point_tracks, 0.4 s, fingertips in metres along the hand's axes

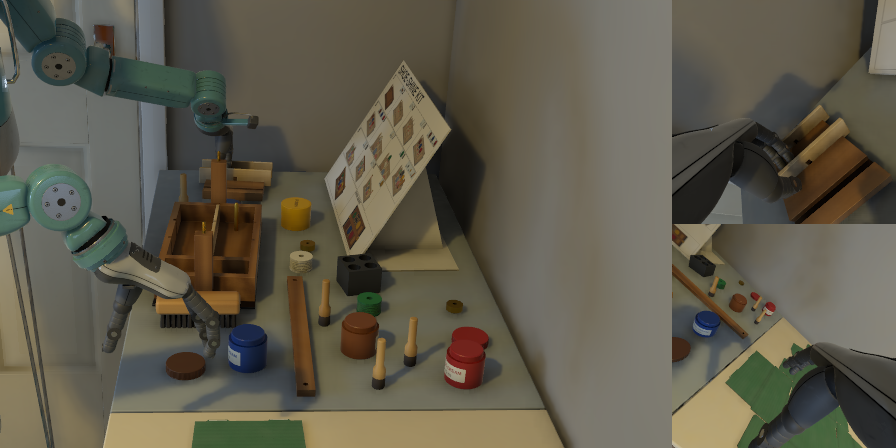R -211 143 1196, -5 91 41, 100 1 9, 96, tips 15 -12 123, 24 105 124, 6 106 125. L -234 -109 2052, -5 91 42, 0 42 -91, 21, tips 15 -29 125, 24 -65 125, 6 -65 126. Base. Camera 800, 5 -91 -41
0: (156.0, 252.3, 1.147)
1: (108.9, 342.5, 1.191)
2: (207.4, 342.6, 1.202)
3 thumb: (0.015, -0.012, 0.123)
4 index: (0.024, 0.105, 0.124)
5 middle: (0.006, 0.106, 0.125)
10: (221.0, 113.8, 2.002)
11: (219.7, 173.5, 2.033)
12: (221.7, 166.0, 2.070)
13 thumb: (0.015, -0.029, 0.125)
14 index: (0.024, -0.065, 0.125)
15 middle: (0.006, -0.065, 0.126)
base: (0.000, 0.000, 0.000)

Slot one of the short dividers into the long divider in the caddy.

10: (221.0, 113.8, 2.002)
11: (220.1, 172.0, 2.040)
12: (221.3, 167.4, 2.063)
13 thumb: (0.015, -0.039, 0.125)
14 index: (0.024, -0.058, 0.125)
15 middle: (0.006, -0.057, 0.126)
